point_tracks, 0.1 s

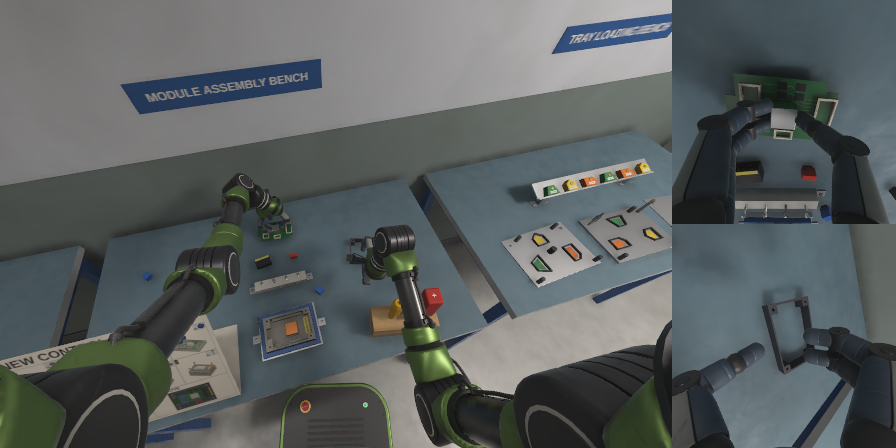R 91 107 876, -17 -1 99, 14 -99 1, 38, tips 0 -28 129, 12 27 131, -12 27 131. L -225 11 1026, 0 57 82, 98 -15 11, 23, tips 0 20 145, 12 -20 146, -12 -20 147. Base. Camera 884, 0 -57 -82
0: (375.6, 262.6, 0.757)
1: (362.4, 265.9, 0.875)
2: (364.8, 247.8, 0.876)
3: (0.000, -0.028, 0.129)
4: (0.012, 0.027, 0.131)
5: (-0.012, 0.027, 0.131)
10: (268.1, 206.1, 0.927)
11: (280.2, 225.2, 1.028)
12: (268.7, 226.9, 1.024)
13: (0.000, 0.020, 0.145)
14: (0.012, -0.020, 0.146)
15: (-0.012, -0.020, 0.147)
base: (0.000, 0.000, 0.000)

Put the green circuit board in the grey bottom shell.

0: (375.7, 262.8, 0.757)
1: (362.5, 265.9, 0.875)
2: (364.9, 247.9, 0.875)
3: (0.000, -0.028, 0.130)
10: (278.5, 209.7, 0.889)
11: (287.9, 229.5, 0.990)
12: (280.1, 230.7, 0.987)
13: (0.000, 0.004, 0.139)
14: (0.012, -0.008, 0.143)
15: (-0.012, -0.007, 0.143)
